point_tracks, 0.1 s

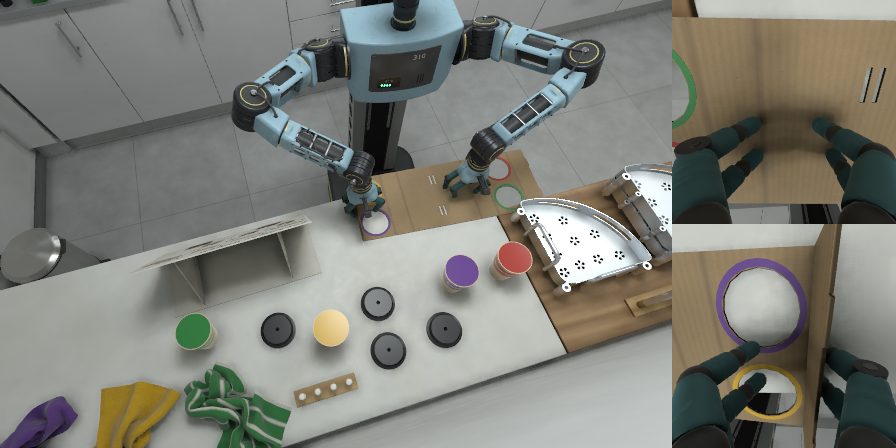R 84 -54 1195, 12 39 91, -97 23 3, 49, tips 19 -31 129, 19 35 132, -19 34 132, -19 -27 128. L 396 -112 1221, 1 42 91, -98 19 -7, 49, tips 18 35 128, 19 -30 128, -19 -29 128, -19 53 130. Base. Camera 1087, -2 -41 -91
0: (360.5, 186.4, 1.085)
1: (374.0, 202.7, 1.194)
2: (351.7, 207.9, 1.196)
3: (0.019, -0.031, 0.129)
4: (0.019, 0.035, 0.132)
5: (-0.019, 0.034, 0.132)
6: (-0.019, -0.027, 0.128)
10: (475.2, 165.4, 1.112)
11: (452.5, 188.8, 1.219)
12: (473.8, 184.8, 1.224)
13: (0.018, 0.035, 0.128)
14: (0.019, -0.030, 0.128)
15: (-0.019, -0.029, 0.128)
16: (-0.019, 0.053, 0.130)
base: (0.000, 0.000, 0.000)

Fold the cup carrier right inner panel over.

0: (360.8, 187.0, 1.086)
1: (377.7, 202.3, 1.194)
2: (348.7, 209.1, 1.197)
3: (0.019, -0.043, 0.129)
4: (0.019, 0.043, 0.129)
5: (-0.019, 0.043, 0.130)
6: (-0.019, -0.043, 0.129)
10: (473.8, 167.9, 1.123)
11: (451.5, 190.9, 1.231)
12: (474.6, 186.2, 1.234)
13: (0.018, 0.036, 0.129)
14: (0.019, -0.034, 0.129)
15: (-0.019, -0.034, 0.129)
16: (-0.019, 0.041, 0.132)
